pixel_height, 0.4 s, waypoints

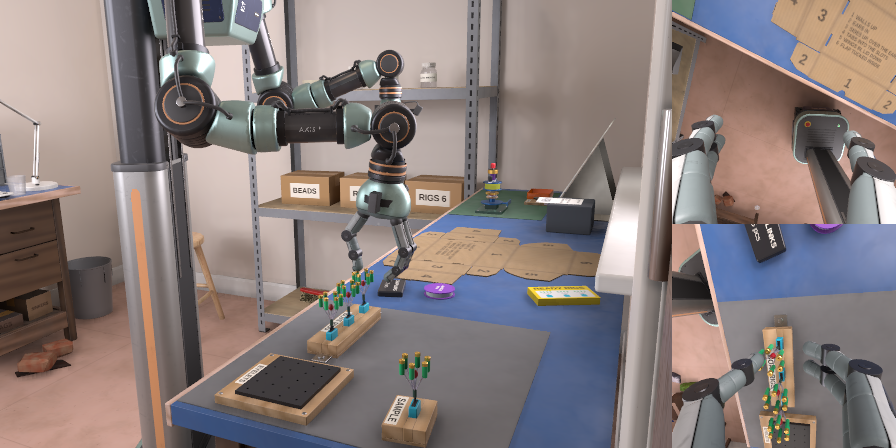R 57 291 961, -13 99 6, 88 14 -45, 43, tips 0 -31 146, 12 29 147, -12 29 147. L 141 180 1609, 0 100 0, -6 0 -100, 126, tips 0 75 145, 12 -74 147, -12 -74 147. Base. Camera 389, -1 22 98, 100 3 0

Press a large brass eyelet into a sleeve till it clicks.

R389265102499500498498t500501500i500500500m500500500 L390154209500500500500 B500500500
